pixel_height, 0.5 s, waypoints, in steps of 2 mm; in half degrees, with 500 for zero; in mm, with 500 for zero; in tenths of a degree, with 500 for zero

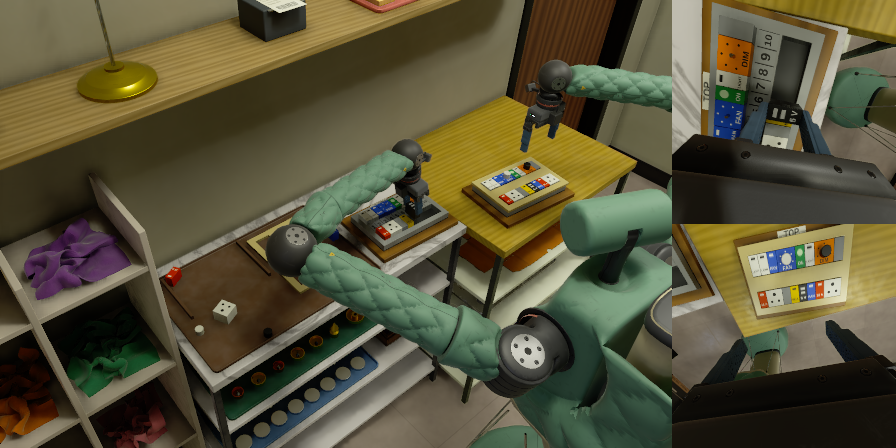R 594 1025 1516, 0 100 0, 81 0 58, 110. L 229 1190 1415, 17 98 12, 58 0 -81, 44. Base. Camera 2130, 0 67 75, 100 0 0

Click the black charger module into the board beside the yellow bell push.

R537140552500500500500 L411210459500500500490
